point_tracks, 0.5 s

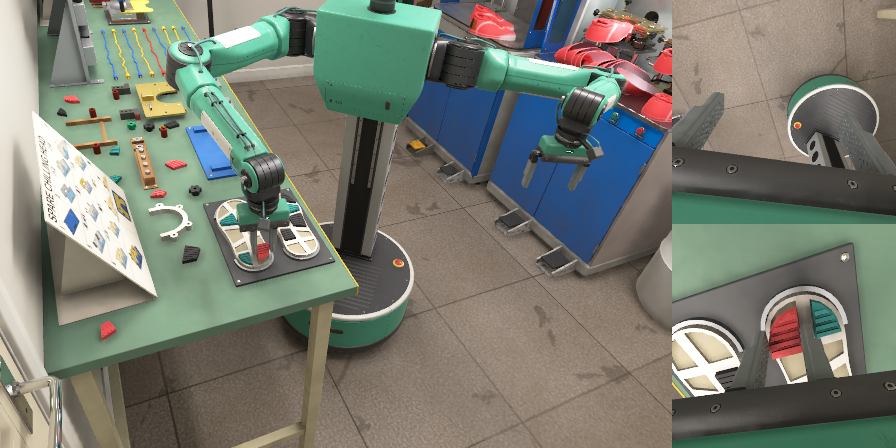R -171 54 1152, -9 77 64, -95 13 -29, 30. L 530 -101 1222, -9 77 64, -100 -5 -8, 110. Base. Camera 1700, 9 -77 -63
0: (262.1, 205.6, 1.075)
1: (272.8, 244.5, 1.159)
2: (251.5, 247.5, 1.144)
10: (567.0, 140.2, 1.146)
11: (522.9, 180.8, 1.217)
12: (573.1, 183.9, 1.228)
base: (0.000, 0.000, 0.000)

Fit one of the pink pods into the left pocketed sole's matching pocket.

0: (261.7, 211.8, 1.083)
1: (269.7, 250.0, 1.166)
2: (253.7, 252.4, 1.155)
10: (567.1, 140.2, 1.146)
11: (522.9, 180.8, 1.217)
12: (573.1, 183.9, 1.228)
